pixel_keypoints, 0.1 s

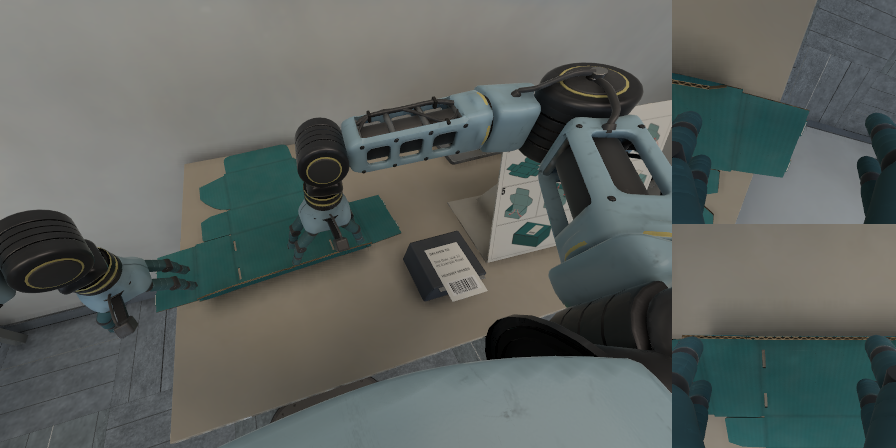R -20 34 529, 0 57 82, -93 29 -21, 112, tips 18 -66 132, 19 66 131, -19 66 131, -19 -66 131. L -336 131 482, -10 46 88, -82 46 -33, 112, tips 18 66 131, 19 -67 131, -19 -66 131, -19 66 131. Base. Head -20 54. Camera 567, 0 -58 -81

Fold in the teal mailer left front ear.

R487467501519510499457541499t500500500i500500501m500500500r500500500 L271605545269644546348605530t500500500i500500500m500500500r500500500 B500500500
